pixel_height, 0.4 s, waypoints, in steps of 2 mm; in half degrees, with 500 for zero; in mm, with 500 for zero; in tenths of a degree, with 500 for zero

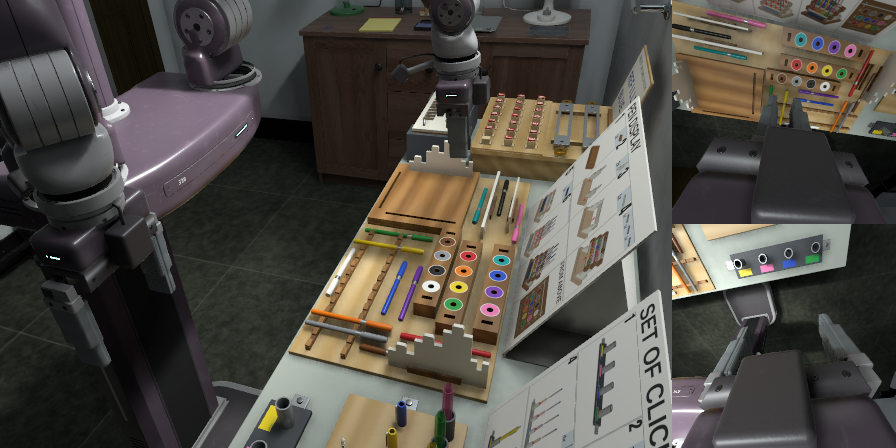R -234 365 401, 0 100 0, -35 0 -94, 94. L 174 422 827, 8 100 -3, -37 0 -93, 20. Base. Camera 1459, -4 56 83, 100 8 0

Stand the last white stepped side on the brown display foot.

R128313547500500500500 L460221497499500500500 B500500500
